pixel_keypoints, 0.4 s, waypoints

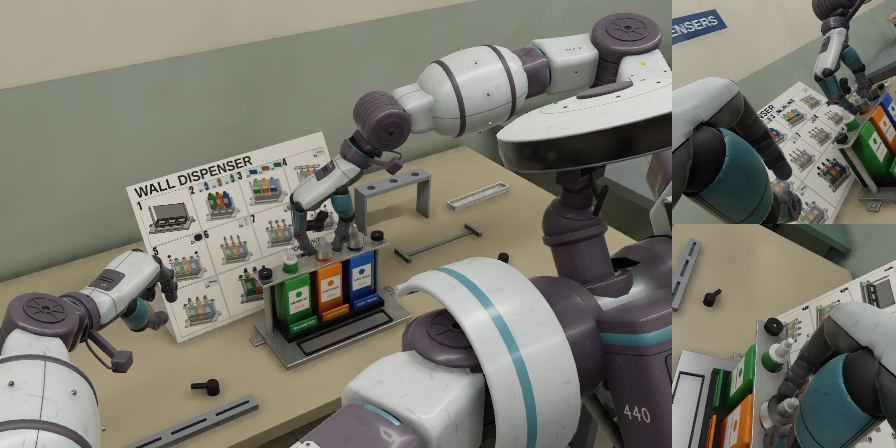R -25 38 1299, 3 86 52, -99 12 -13, 16, tips 21 31 153, 23 81 155, 9 54 92. L -259 122 1073, 20 40 89, -26 90 -35, 4, tips 21 -41 153, 24 -76 155, 8 -54 93. Base. Camera 1671, -2 -85 -52

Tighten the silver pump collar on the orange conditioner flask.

R484443499492530496481527504t502513497i501489497m500499493 L291580500324633500331606501t500499500i500500500m500500500 B500500500
